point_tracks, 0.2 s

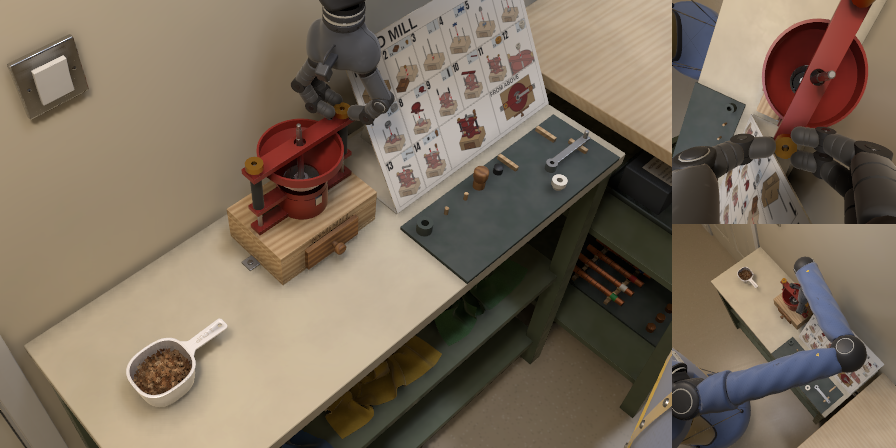R 10 -174 1274, 0 63 78, -90 -34 27, 16, tips 0 -21 158, 15 17 160, -15 19 161. Base. Camera 1095, 0 -63 -78
0: (342.4, 51.7, 1.181)
1: (352.2, 115.9, 1.269)
2: (331.3, 108.8, 1.279)
3: (0.000, -0.021, 0.158)
4: (0.015, 0.017, 0.160)
5: (-0.015, 0.019, 0.161)
base: (0.000, 0.000, 0.000)

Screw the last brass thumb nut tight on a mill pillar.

0: (342.8, 52.0, 1.180)
1: (346.9, 116.2, 1.268)
2: (337.4, 109.3, 1.278)
3: (0.000, -0.014, 0.155)
4: (0.015, 0.012, 0.158)
5: (-0.015, 0.010, 0.157)
